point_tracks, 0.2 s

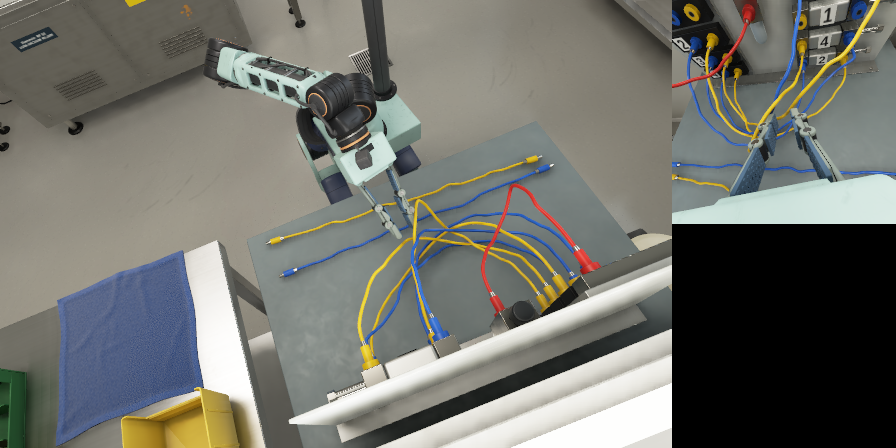R 131 -1 829, 51 81 29, -83 55 -9, 25. Camera 934, -19 -43 -88
0: (371.6, 171.3, 0.794)
1: (409.6, 216.2, 0.831)
2: (391.3, 228.5, 0.827)

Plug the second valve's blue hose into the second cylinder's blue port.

0: (380.6, 155.8, 0.791)
1: (421.1, 196.2, 0.835)
2: (405.3, 210.6, 0.828)
